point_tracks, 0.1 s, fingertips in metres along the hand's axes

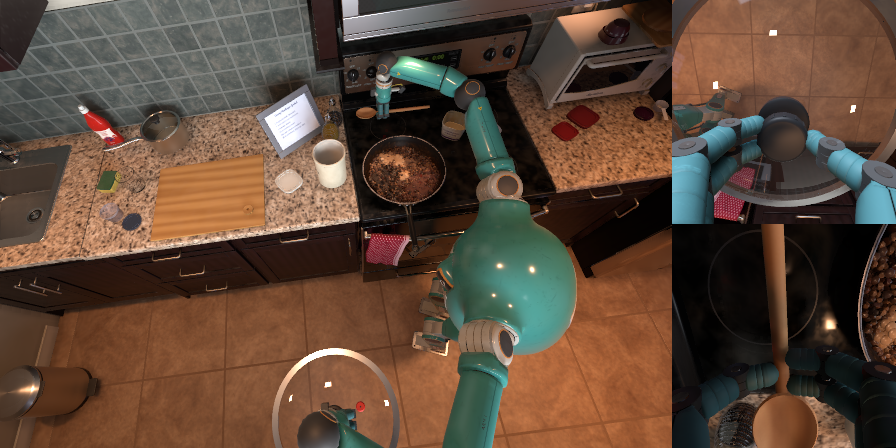R 179 -449 1324, 3 44 90, 15 89 -44, 5, tips 0 -13 129, 12 9 130, -12 9 130. L -9 458 761, 9 42 90, -99 11 4, 33, tips 0 26 145, 12 -24 146, -12 -25 146. Base. Camera 1124, -8 -43 -90
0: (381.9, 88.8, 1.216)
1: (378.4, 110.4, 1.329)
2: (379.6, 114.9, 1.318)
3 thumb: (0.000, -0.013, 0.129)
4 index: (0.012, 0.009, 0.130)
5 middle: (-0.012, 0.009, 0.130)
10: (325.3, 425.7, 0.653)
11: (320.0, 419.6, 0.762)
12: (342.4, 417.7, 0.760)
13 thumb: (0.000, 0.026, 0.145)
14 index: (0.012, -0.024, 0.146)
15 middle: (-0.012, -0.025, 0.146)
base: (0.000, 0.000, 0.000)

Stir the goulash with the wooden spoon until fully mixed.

0: (384.7, 96.6, 1.182)
1: (378.1, 118.9, 1.293)
2: (380.5, 122.4, 1.285)
3 thumb: (0.000, 0.004, 0.117)
4 index: (0.012, -0.006, 0.121)
5 middle: (-0.012, -0.005, 0.121)
10: (325.4, 425.5, 0.651)
11: (323.2, 419.2, 0.760)
12: (339.3, 417.8, 0.758)
13 thumb: (0.000, -0.004, 0.133)
14 index: (0.012, 0.000, 0.137)
15 middle: (-0.012, 0.001, 0.135)
